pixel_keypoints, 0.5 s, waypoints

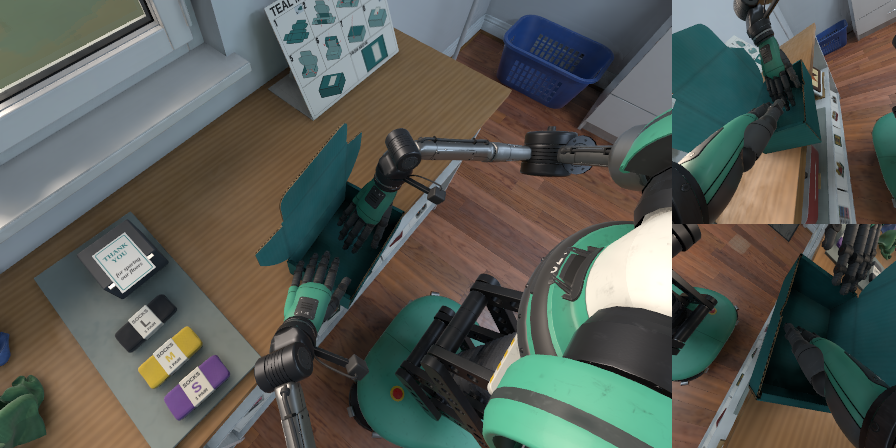R 108 -11 824, 24 21 95, -70 72 1, 29, tips 56 104 74, 27 144 97, 4 153 103, -18 145 97, -40 123 85. L -29 170 695, 4 34 94, -20 92 -32, 30, tips 55 -104 74, 27 -144 97, 4 -154 102, -18 -145 98, -40 -123 86. Base. Camera 1545, 3 -46 -89

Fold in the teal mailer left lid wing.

R525446526542457520528479523t501500500i500500500m500500500r500501499l500499501 L459584523463615522469583518t500500500i500500500m500500500r500500500l500500500 B500500500
